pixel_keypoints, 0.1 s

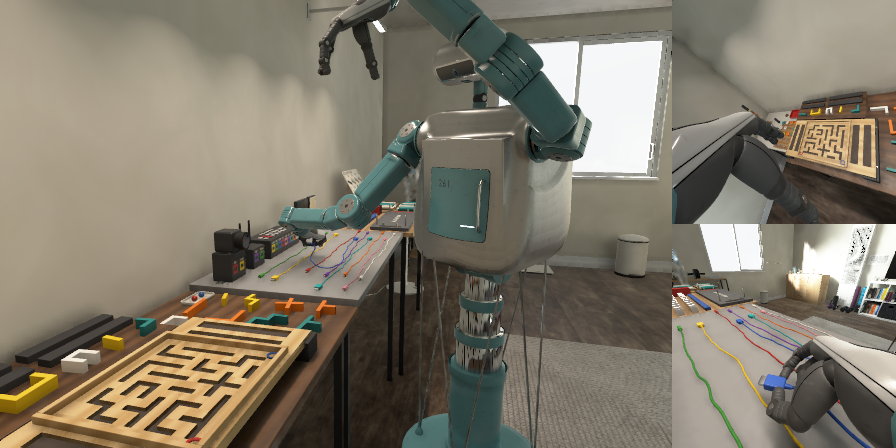R -89 90 1762, -12 65 76, 98 -3 18, 6, tips 19 31 108, 20 59 111, 6 45 63. L 27 -287 823, 1 98 18, 83 -10 55, 96, tips 15 12 123, 21 -106 124, 4 -106 125. Base. Camera 436, 0 -98 -18

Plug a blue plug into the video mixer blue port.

R480498501474527500477527500t500511493i501484491m500500500 L513168500
